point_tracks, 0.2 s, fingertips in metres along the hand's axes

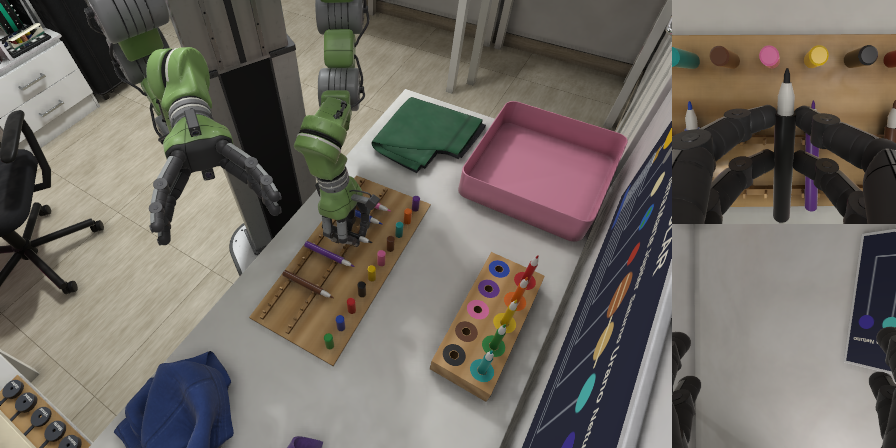R -153 -13 587, 34 85 -41, 93 -26 24, 126, tips 18 -74 147, 18 74 147, -18 74 147, -18 -74 147. L 33 22 963, 24 67 71, -54 69 -47, 9, tips 18 13 146, 18 -12 146, -18 -13 146, -18 13 146. Base. Camera 1634, -7 -60 -80
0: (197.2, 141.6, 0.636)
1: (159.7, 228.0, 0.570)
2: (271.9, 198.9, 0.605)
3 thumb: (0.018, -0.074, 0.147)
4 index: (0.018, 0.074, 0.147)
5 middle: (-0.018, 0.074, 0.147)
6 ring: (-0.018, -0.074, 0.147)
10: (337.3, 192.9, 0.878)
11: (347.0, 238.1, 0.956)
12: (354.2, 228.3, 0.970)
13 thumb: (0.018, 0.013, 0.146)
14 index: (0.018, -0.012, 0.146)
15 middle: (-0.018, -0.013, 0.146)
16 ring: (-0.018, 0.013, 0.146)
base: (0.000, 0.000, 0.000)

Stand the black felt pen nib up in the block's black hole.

0: (197.3, 141.8, 0.636)
1: (159.8, 228.3, 0.570)
2: (272.0, 199.2, 0.605)
10: (339.0, 195.3, 0.853)
11: (359.8, 243.0, 0.917)
12: (365.0, 236.1, 0.926)
13 thumb: (0.018, 0.003, 0.142)
14 index: (0.018, 0.003, 0.140)
15 middle: (-0.018, 0.002, 0.140)
16 ring: (-0.018, -0.002, 0.140)
